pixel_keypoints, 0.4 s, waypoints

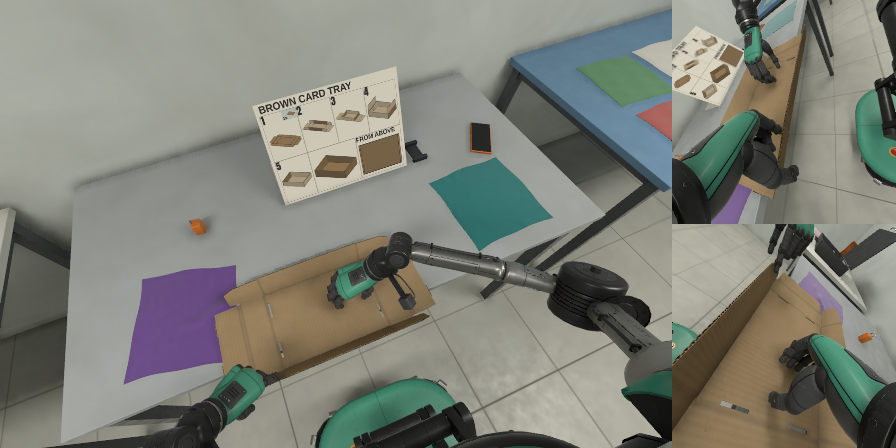R 41 193 797, 3 52 86, -96 25 -12, 48, tips 15 15 124, 21 78 126, 4 78 126, -12 78 122, -28 80 109. L -161 363 663, 5 52 85, -58 71 -40, 35, tips 15 -18 124, 15 -93 127, 6 -44 74, -10 -40 66, -22 -39 60. Base. Camera 1601, -4 -51 -86

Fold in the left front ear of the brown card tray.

R516588511530607509502619510t500499501i500500499m501502500r500500500l500500500 L408748517415773513434733516t500498500i500492498m500500500r500500501l501500500 B500500500
